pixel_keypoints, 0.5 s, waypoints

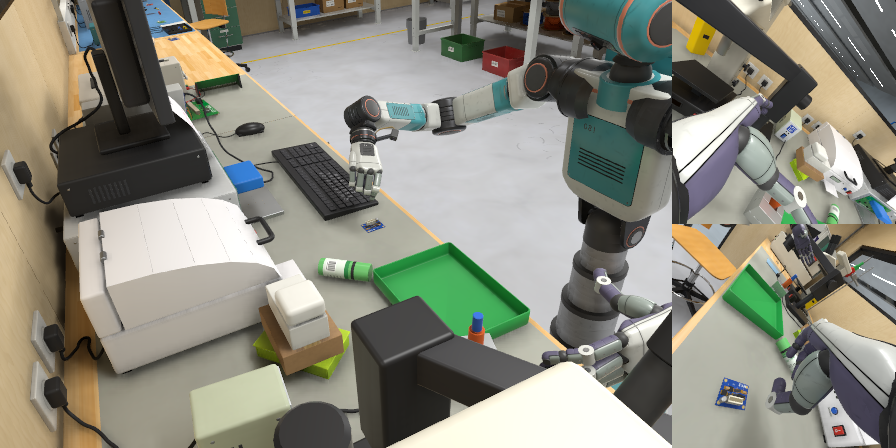R 78 -58 1211, -9 95 30, 13 31 -94, 17, tips 17 22 104, 17 73 105, 7 36 87, -9 31 78, -18 32 70. L 281 108 620, -70 -17 69, 66 -53 54, 93, tips 14 37 105, 21 -131 99, 4 -132 103, -13 -132 99, -32 -124 77. Camera 1567, -9 -83 -55

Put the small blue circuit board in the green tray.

R544426542527488544533496555t500499500i500499500m500500501r500500500l501501500 L838678500t500500499i500500500m500500501r500500500l500500500
